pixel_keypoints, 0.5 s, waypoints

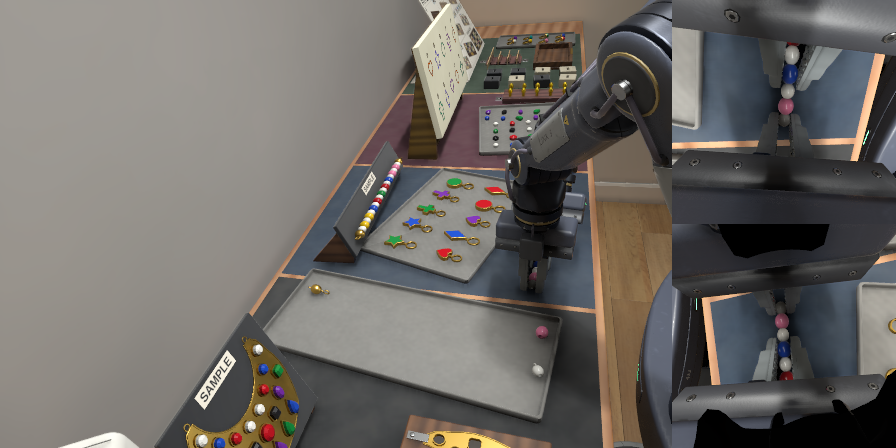R 343 64 909, -15 99 3, -87 -15 46, 15. L 318 95 870, 14 84 53, 89 13 -45, 12. Base. Camera 1440, -14 -84 -53

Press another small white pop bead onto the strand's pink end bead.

R712451501716559497685551504 L698493500709590496678582504 B500500500
